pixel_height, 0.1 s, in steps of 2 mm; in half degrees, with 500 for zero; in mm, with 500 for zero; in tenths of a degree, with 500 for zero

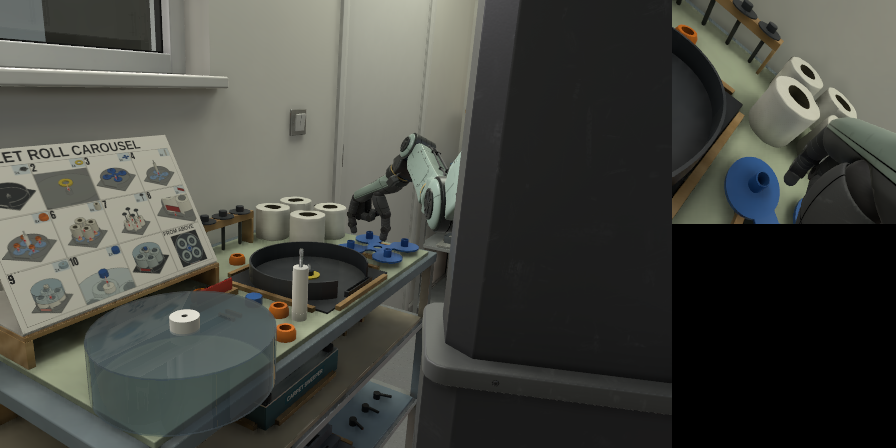R 107 392 1322, 4 100 7, -80 -1 60, 48, tips 20 11 149, 19 105 150, 8 53 89, -13 49 80. Base. Camera 1342, 1 27 96, 100 -5 0

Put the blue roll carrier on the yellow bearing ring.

R376230473505491496497t500501500i500497500m499500500r500500500 B500500500
